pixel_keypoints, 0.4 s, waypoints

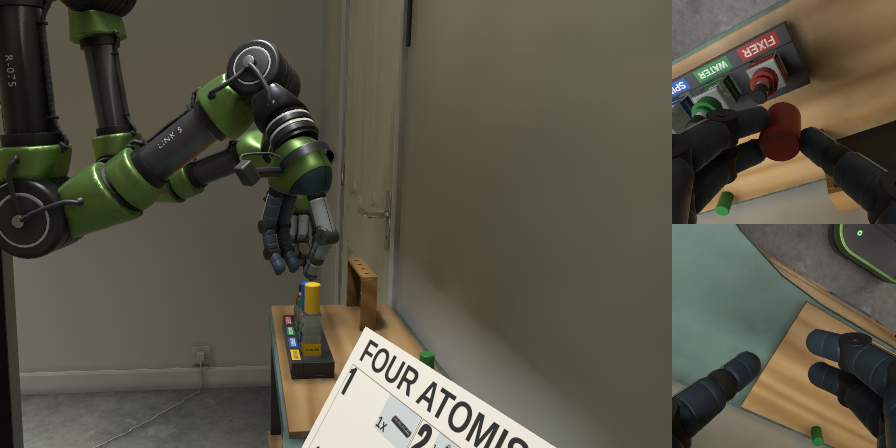R -46 49 769, -3 99 16, -69 -14 71, 28, tips 0 -23 145, 12 22 146, -12 22 147. L -51 63 1221, 7 99 8, 39 -10 92, 17, tips 0 17 145, 12 -17 147, -12 -17 146. Base. Camera 1251, 3 -99 -16

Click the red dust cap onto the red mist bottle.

R463412500474562502450552498t500500500i500500500m500500500 L462464487469556481464559492t500494498i500505498m500506498 B500500500
